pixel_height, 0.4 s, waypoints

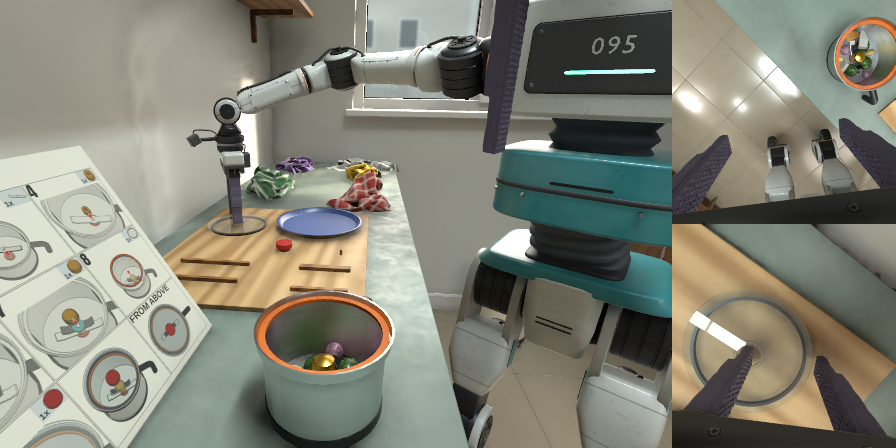R -259 303 925, 0 100 0, -35 0 94, 73. L 185 33 265, 0 100 0, -75 0 66, 128. Base. Camera 334, 0 33 94, 100 -1 0

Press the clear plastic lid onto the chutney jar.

R235212033500500500500 L596145301 B500500500
